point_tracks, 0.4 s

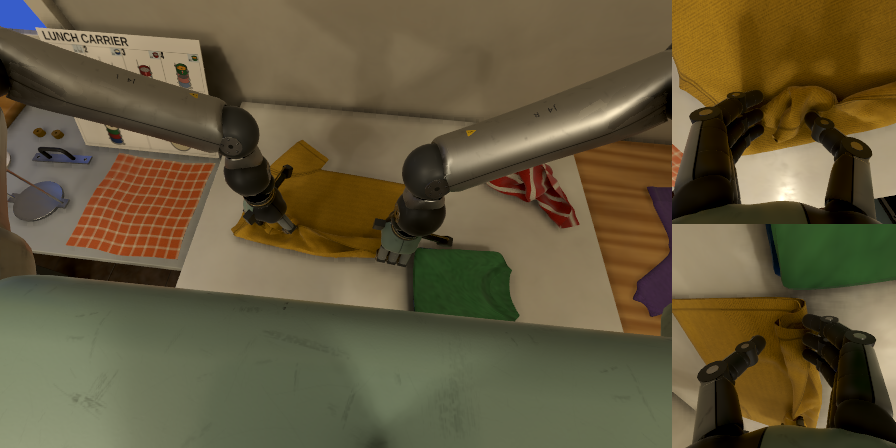R 130 40 686, 0 25 97, -21 95 -25, 42, tips 0 -31 145, 23 29 147, 0 29 146, -23 29 147. L -148 -7 720, 1 34 94, 81 55 -21, 48, tips 0 34 145, 23 -32 147, 0 -32 146, -23 -32 147. Base. Head 6 64. Camera 1496, 0 -43 -90
0: (402.3, 227.9, 0.570)
1: (393.1, 227.3, 0.694)
2: (388.8, 253.0, 0.679)
3: (0.000, -0.031, 0.145)
4: (0.023, 0.029, 0.147)
5: (0.000, 0.029, 0.146)
6: (-0.023, 0.029, 0.147)
10: (262.8, 199.8, 0.607)
11: (285.2, 228.0, 0.713)
12: (263.9, 212.8, 0.727)
13: (0.000, 0.034, 0.145)
14: (0.023, -0.032, 0.147)
15: (0.000, -0.032, 0.146)
16: (-0.023, -0.032, 0.147)
base: (0.000, 0.000, 0.000)
head: (0.098, 1.122)

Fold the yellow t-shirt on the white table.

0: (402.6, 222.3, 0.575)
1: (393.4, 222.5, 0.699)
2: (389.1, 248.2, 0.684)
4: (0.023, 0.029, 0.146)
6: (-0.023, 0.030, 0.146)
10: (266.4, 195.1, 0.612)
11: (288.3, 223.8, 0.718)
12: (266.7, 208.7, 0.732)
14: (0.023, -0.031, 0.147)
16: (-0.023, -0.031, 0.147)
